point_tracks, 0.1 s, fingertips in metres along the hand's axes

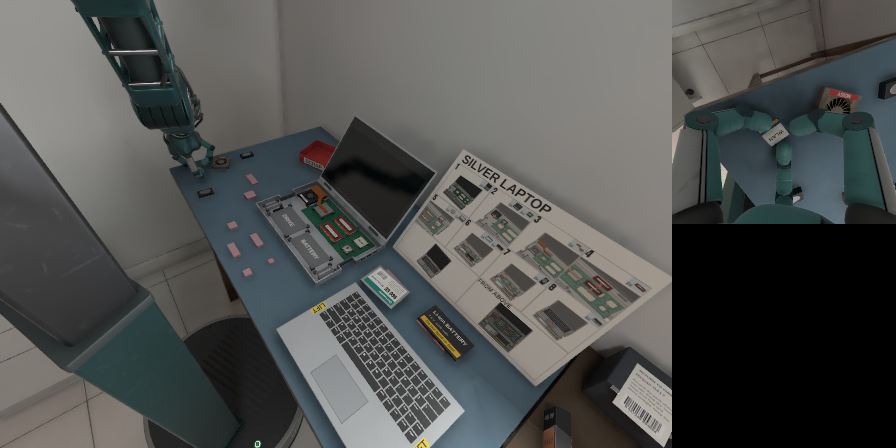R -432 -178 979, 9 54 84, 98 12 -18, 27, tips 0 -24 135, 14 8 133, -21 12 136. Base. Camera 1419, 8 -69 -72
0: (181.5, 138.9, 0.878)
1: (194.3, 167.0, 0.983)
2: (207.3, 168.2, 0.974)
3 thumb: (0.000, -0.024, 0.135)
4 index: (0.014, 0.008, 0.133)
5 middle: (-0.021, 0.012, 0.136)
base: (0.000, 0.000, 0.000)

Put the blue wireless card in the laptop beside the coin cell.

0: (181.2, 138.4, 0.877)
1: (196.5, 166.7, 0.980)
2: (204.8, 167.5, 0.974)
3 thumb: (0.000, -0.019, 0.134)
4 index: (0.012, 0.007, 0.132)
5 middle: (-0.013, 0.007, 0.133)
